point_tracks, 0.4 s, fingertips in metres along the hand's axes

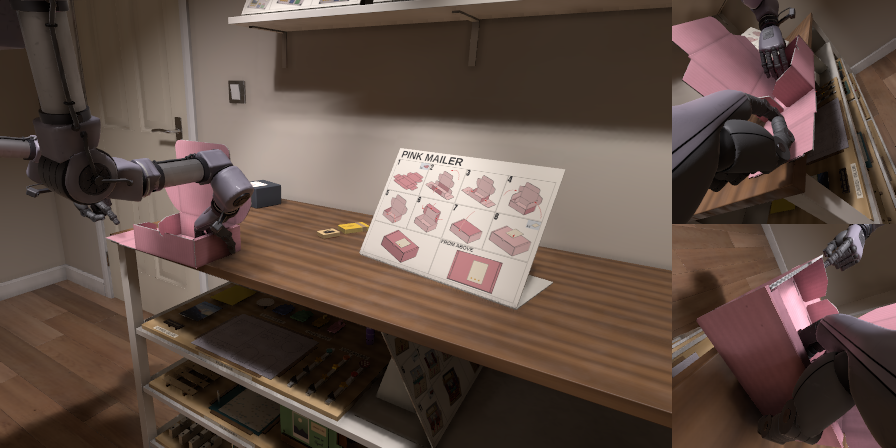R -298 58 1159, 16 73 66, -91 -15 38, 59, tips 15 10 124, 24 85 125, 5 83 125, -14 83 122, -36 84 109. L -664 3 1282, 31 90 32, -92 21 32, 0, tips 33 -78 94, 26 -110 121, 5 -40 64, -11 -38 59, -27 -36 54. Base. Camera 1217, 2 -96 -29
0: (202.3, 210.6, 1.080)
1: (231.4, 248.3, 1.144)
2: (206.4, 243.2, 1.174)
3 thumb: (0.015, 0.010, 0.124)
4 index: (0.024, 0.085, 0.125)
5 middle: (0.005, 0.083, 0.125)
6 ring: (-0.014, 0.083, 0.122)
7 little: (-0.036, 0.084, 0.109)
10: (80.2, 184.9, 1.244)
11: (98.3, 224.6, 1.285)
12: (103.7, 223.1, 1.279)
13 thumb: (0.033, -0.078, 0.094)
14 index: (0.026, -0.110, 0.121)
15 middle: (0.005, -0.040, 0.064)
16 ring: (-0.011, -0.038, 0.059)
17 little: (-0.027, -0.036, 0.054)
base: (0.000, 0.000, 0.000)

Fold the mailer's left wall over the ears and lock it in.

0: (201.0, 212.9, 1.080)
1: (230.8, 250.6, 1.143)
2: (205.2, 245.7, 1.174)
3 thumb: (0.015, 0.011, 0.124)
4 index: (0.024, 0.088, 0.125)
10: (58.9, 206.2, 1.251)
11: (83.3, 242.5, 1.299)
12: (88.5, 240.4, 1.293)
13 thumb: (0.032, -0.078, 0.094)
15 middle: (0.005, -0.041, 0.064)
16 ring: (-0.011, -0.038, 0.058)
